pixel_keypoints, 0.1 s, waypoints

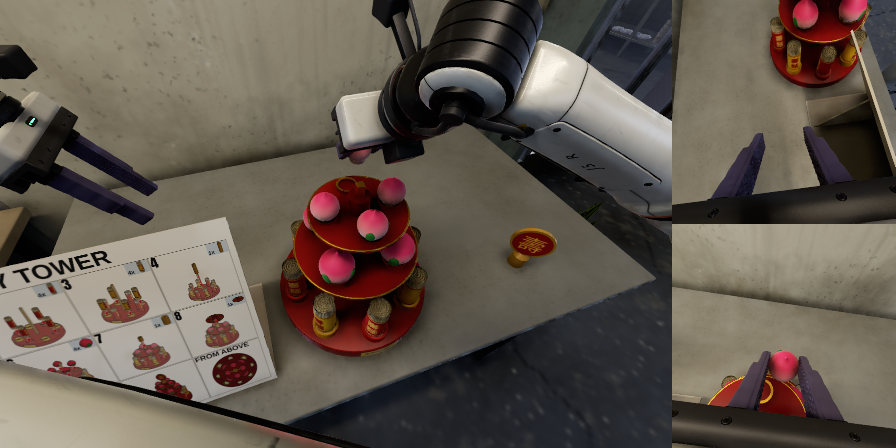R 35 -121 431, -22 -5 97, 95 -23 20, 40. L -309 -37 440, 44 46 77, 31 73 -61, 57. Base. Head 12 50. Camera 542, 0 -64 -77

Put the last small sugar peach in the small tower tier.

R541367439496403458527394454 L217389497306489499311440498 B500500500 E498500
